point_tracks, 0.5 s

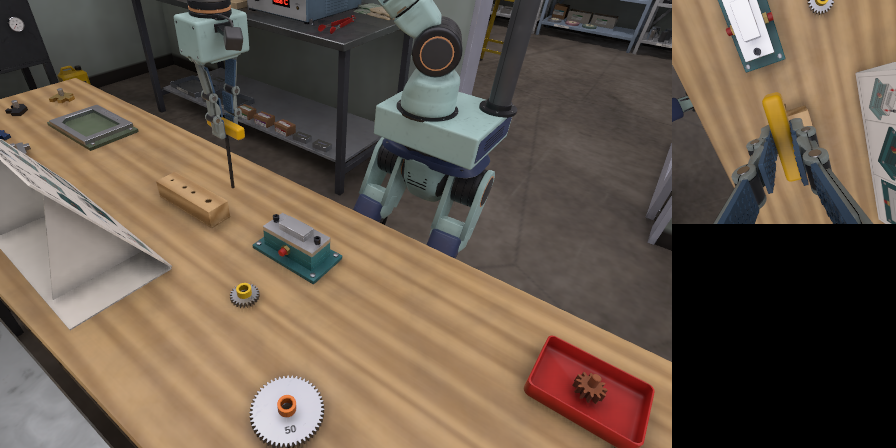R -198 -179 778, -4 78 63, -65 46 -61, 17. Base. Camera 596, 3 -78 -63
0: (214.9, 53.7, 0.702)
1: (232.0, 119.3, 0.789)
2: (215.4, 125.8, 0.766)
base: (0.000, 0.000, 0.000)

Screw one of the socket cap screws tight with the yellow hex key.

0: (281.0, 70.6, 0.644)
1: (283.1, 140.4, 0.726)
2: (286.3, 146.1, 0.712)
